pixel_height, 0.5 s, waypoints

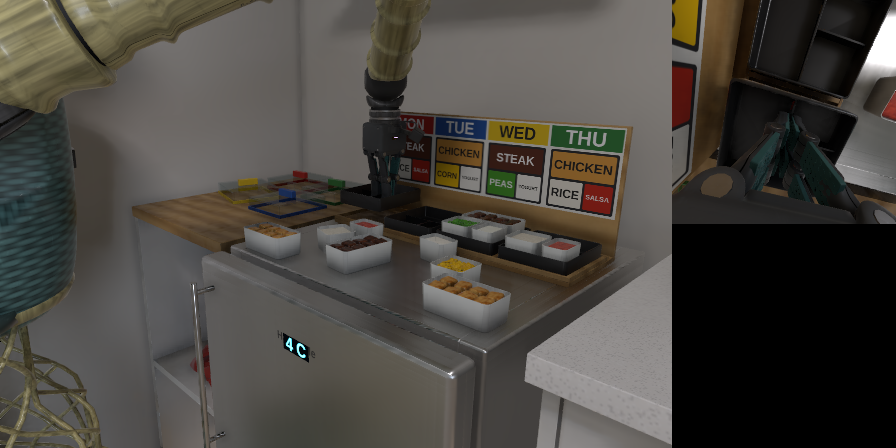R 99 251 1119, 0 100 1, -73 1 -68, 2. Base. Camera 315, 0 27 96, 100 1 0

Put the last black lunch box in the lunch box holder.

R382205036500500500498 B500500500
